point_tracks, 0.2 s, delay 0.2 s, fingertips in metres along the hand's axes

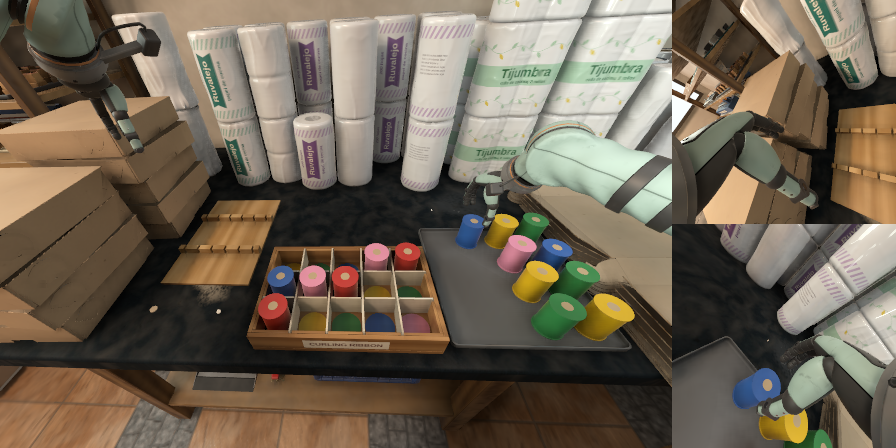R 305 -28 545, 5 76 65, -8 -65 76, 60, tips 13 3 105, 18 76 106, 3 76 105. L -336 -139 410, 5 76 65, 72 43 -55, 81, tips 12 10 103, 18 -89 104, 3 -90 105. Base. Head 14 29. Camera 449, -5 -75 -65
0: (496.7, 158.8, 0.467)
1: (486.3, 222.0, 0.515)
2: (467.5, 199.3, 0.575)
3 thumb: (0.013, 0.003, 0.105)
4 index: (0.018, 0.076, 0.106)
5 middle: (0.003, 0.076, 0.105)
10: (75.1, 48.4, 0.332)
11: (137.0, 145.7, 0.383)
12: (120.3, 130.6, 0.438)
13 thumb: (0.012, 0.010, 0.103)
14 index: (0.018, -0.089, 0.104)
15 middle: (0.003, -0.090, 0.105)
base: (0.000, 0.000, 0.000)
head: (0.246, 0.502)

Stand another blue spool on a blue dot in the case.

0: (494.5, 164.9, 0.475)
1: (484.5, 226.6, 0.523)
2: (466.1, 203.8, 0.584)
3 thumb: (0.013, 0.004, 0.105)
4 index: (0.018, 0.075, 0.106)
5 middle: (0.003, 0.075, 0.105)
10: (75.7, 48.5, 0.333)
11: (137.4, 145.6, 0.383)
12: (120.7, 130.6, 0.438)
13 thumb: (0.012, 0.010, 0.104)
14 index: (0.018, -0.089, 0.105)
